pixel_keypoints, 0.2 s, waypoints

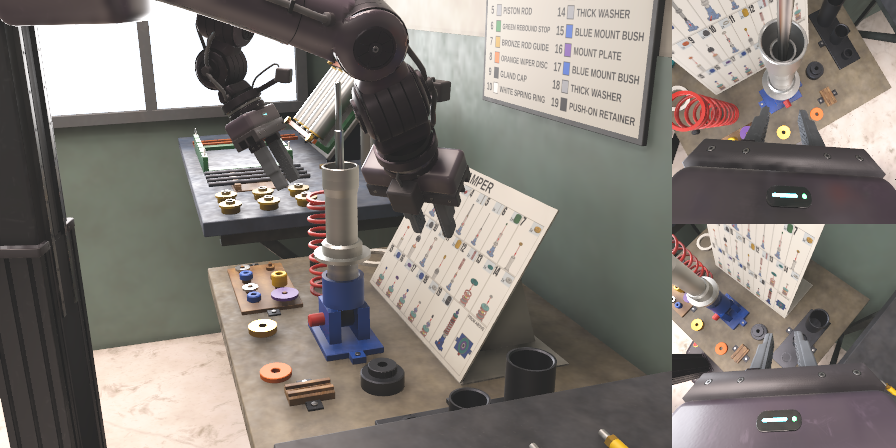R 121 0 866, 31 60 74, 87 14 -48, 29. L -83 -76 1155, 50 86 12, -32 31 -90, 41. Base. Camera 575, -3 -95 -31

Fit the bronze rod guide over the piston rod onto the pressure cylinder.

R573402500 L404376519428479507450459524 B500500500
